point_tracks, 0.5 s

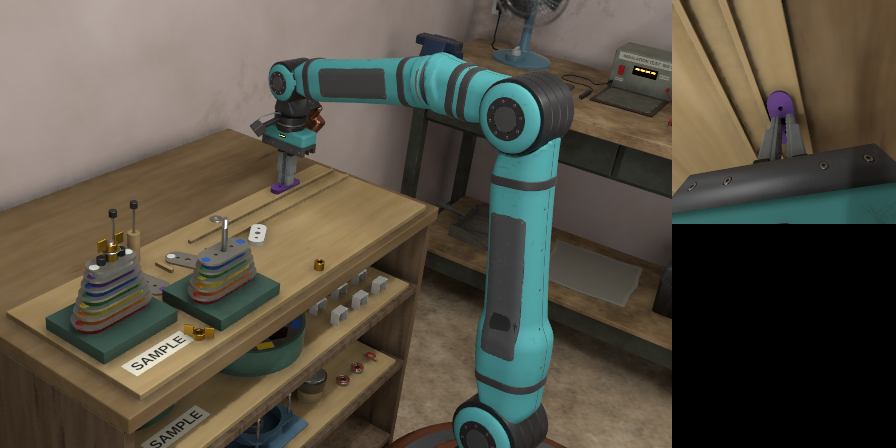R -110 -99 1744, -10 88 47, -80 -35 48, 8. Camera 772, 10 -88 -47
0: (289.1, 126.1, 1.688)
1: (289.8, 179.6, 1.737)
2: (279.9, 175.4, 1.751)

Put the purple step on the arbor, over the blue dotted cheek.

0: (283.9, 126.0, 1.696)
1: (284.9, 179.3, 1.745)
2: (274.7, 175.0, 1.759)
